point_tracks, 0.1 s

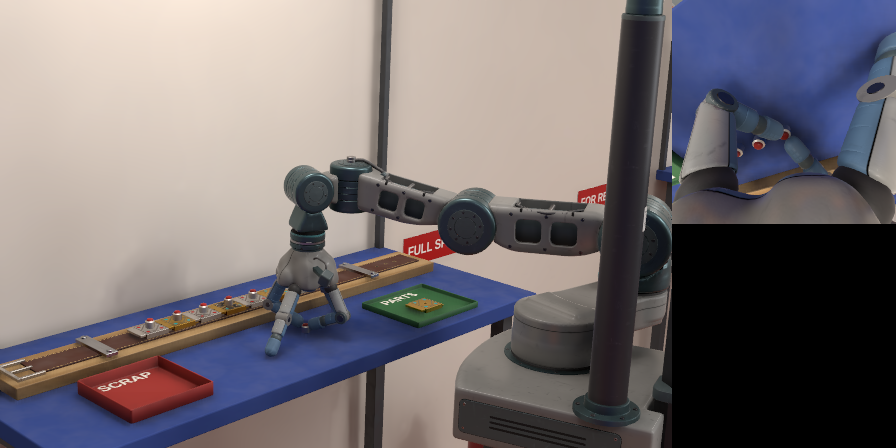R -53 192 1942, -3 96 27, -91 -14 40, 10, tips 0 -14 127, 127 0 136, 0 14 127, -124 0 137. Base. Camera 703, 2 -96 -27
0: (306.0, 268.0, 1.909)
1: (312.3, 335.4, 1.936)
2: (297.0, 332.3, 1.947)
3: (0.000, -0.014, 0.127)
4: (0.127, 0.000, 0.136)
5: (0.000, 0.014, 0.127)
6: (-0.124, 0.000, 0.137)
base: (0.000, 0.000, 0.000)

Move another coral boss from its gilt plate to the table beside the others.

0: (305.6, 261.8, 1.906)
1: (315.7, 330.1, 1.930)
2: (292.8, 325.6, 1.948)
3: (0.000, -0.023, 0.127)
4: (0.126, 0.000, 0.136)
5: (0.000, 0.022, 0.127)
6: (-0.125, 0.000, 0.137)
